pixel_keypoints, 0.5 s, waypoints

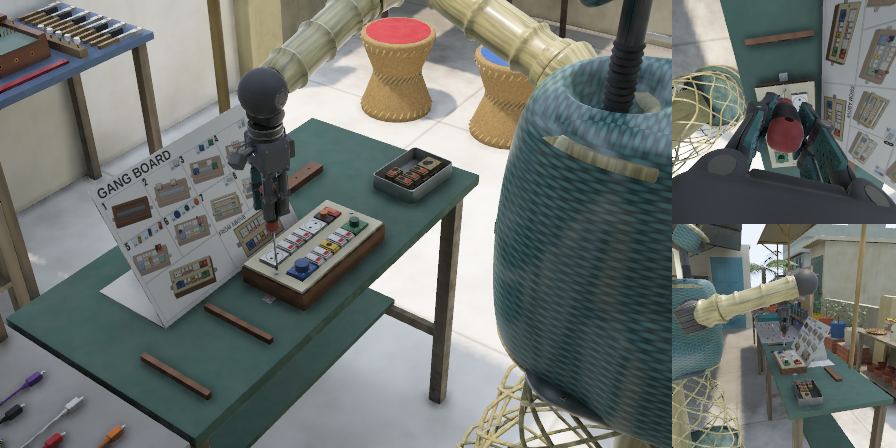R -122 -39 1564, 2 81 58, -50 -50 71, 30. Base. Camera 1905, -2 -81 -59

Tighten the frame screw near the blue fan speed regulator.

R430393503436478510431470496 B500500500
